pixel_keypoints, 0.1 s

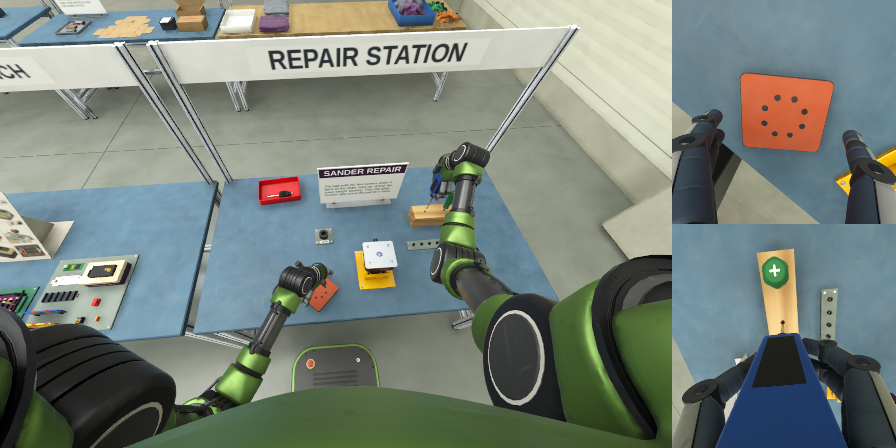R 393 -135 933, 0 54 84, 8 84 -54, 35, tips 0 -27 144, 12 25 146, -12 25 146. L -68 236 895, 0 53 85, 65 -65 40, 126, tips 0 75 146, 12 -74 147, -12 -74 147. Base. Head -4 58. Camera 944, 0 -53 -85

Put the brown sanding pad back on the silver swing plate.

R609419518596446512599457521t500541478i500468486m500467486 L479580526t500500500i500500500m500500500 E500500
